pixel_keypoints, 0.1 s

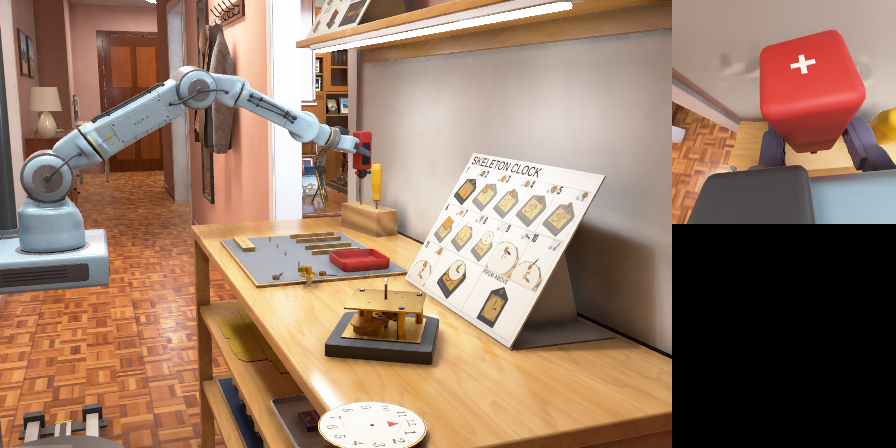R 65 -209 1998, 79 30 53, 51 16 -85, 41. Base. Camera 387, 0 -98 -19

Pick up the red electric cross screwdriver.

R487346495516370492526372496 B500500500
